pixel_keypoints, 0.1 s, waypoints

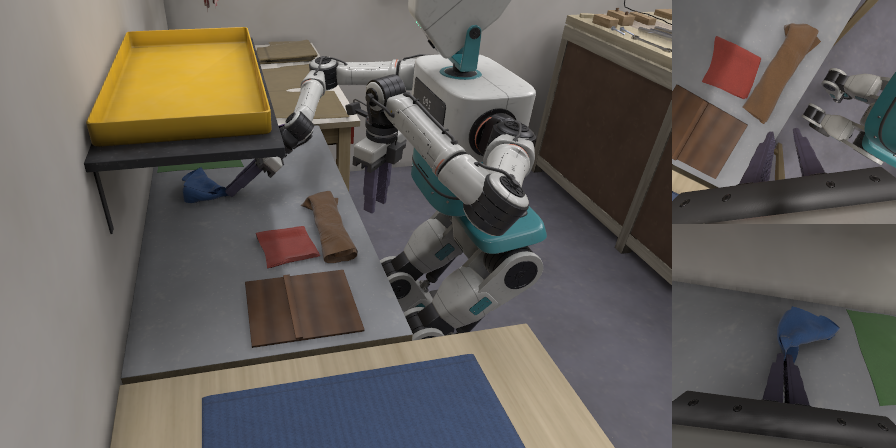R -286 -92 1441, -74 63 24, -21 -55 81, 4. L 87 -49 1168, -3 77 63, 62 -48 62, 34. Base. Camera 756, 1 -83 -56

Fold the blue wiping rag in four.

R429398497398443499398439495 L542396500545457500531474500 B500500500
